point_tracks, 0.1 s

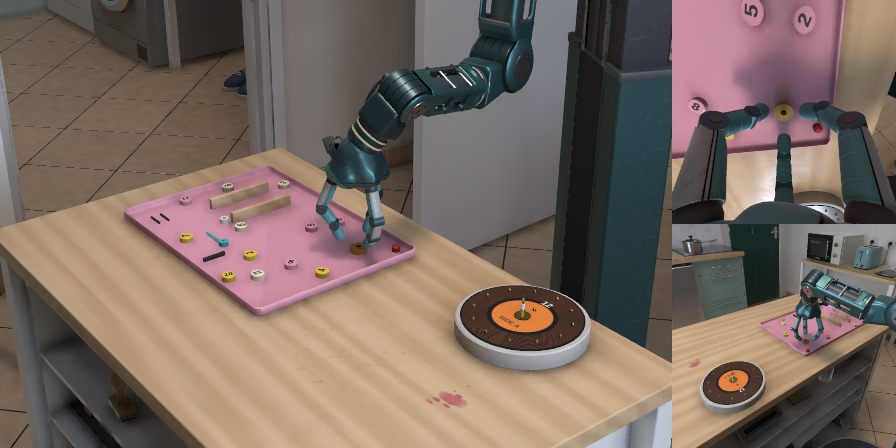R 36 12 1803, 2 89 45, 100 -1 -2, 42, tips 0 -29 152, 26 15 153, -25 15 153. Base. Camera 860, -2 -89 -45
0: (356.9, 162.4, 1.748)
1: (338.4, 230.9, 1.803)
2: (376.9, 230.5, 1.802)
3: (0.000, -0.029, 0.152)
4: (0.026, 0.015, 0.153)
5: (-0.025, 0.015, 0.153)
base: (0.000, 0.000, 0.000)

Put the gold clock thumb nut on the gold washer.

0: (356.9, 163.6, 1.749)
1: (333.4, 232.1, 1.804)
2: (381.9, 231.6, 1.803)
3: (0.000, -0.037, 0.143)
4: (0.031, 0.018, 0.142)
5: (-0.031, 0.018, 0.142)
